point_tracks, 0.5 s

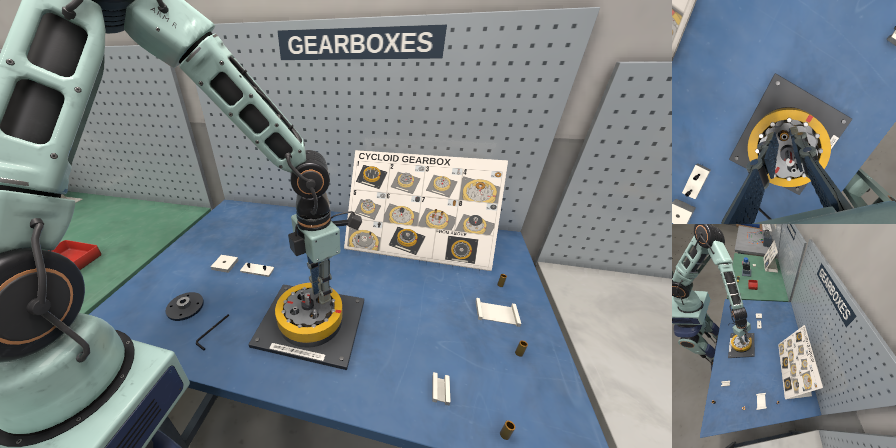R -34 147 685, 4 83 55, 50 46 -73, 23. Base. Camera 584, -3 -84 -54
0: (315.8, 246.3, 0.618)
1: (315.5, 283.0, 0.700)
2: (324.4, 294.9, 0.669)
base: (0.000, 0.000, 0.000)

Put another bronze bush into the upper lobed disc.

0: (332.4, 235.3, 0.571)
1: (328.6, 274.8, 0.657)
2: (340.9, 290.0, 0.619)
